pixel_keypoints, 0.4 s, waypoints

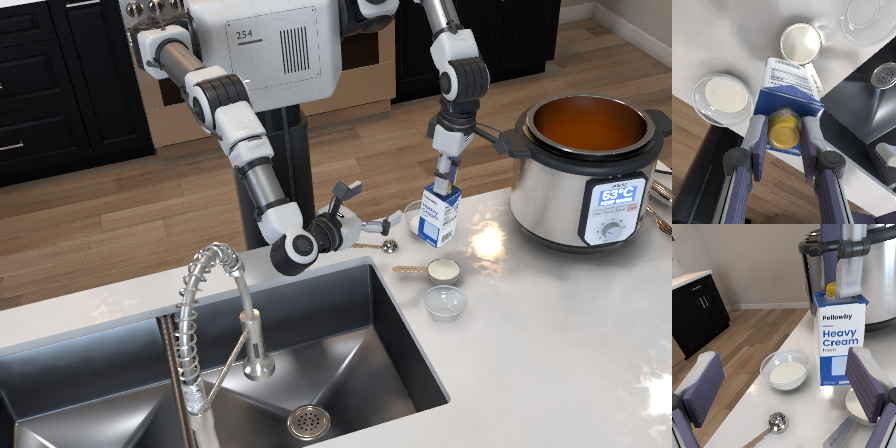R 81 -43 1430, 70 -43 57, 70 54 -46, 92. L 207 -81 1437, -6 76 65, -53 53 -66, 26. Camera 1041, -6 -79 -61

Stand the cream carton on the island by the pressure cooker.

R497504500 L664380498655468497662453494
